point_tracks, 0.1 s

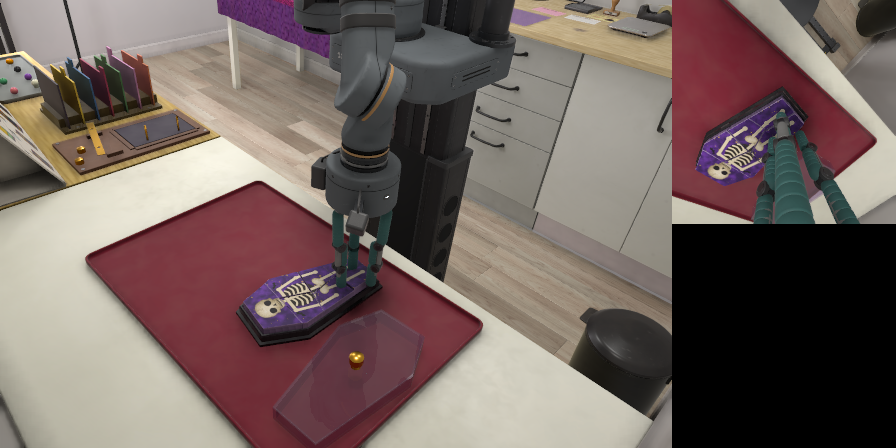R 30 75 809, -4 80 59, 81 -33 49, 37. Camera 585, 4 -80 -60
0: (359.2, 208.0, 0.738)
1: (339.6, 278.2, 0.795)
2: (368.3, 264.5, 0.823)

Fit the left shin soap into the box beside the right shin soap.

0: (359.1, 208.0, 0.738)
1: (336.9, 279.4, 0.793)
2: (370.8, 263.3, 0.826)
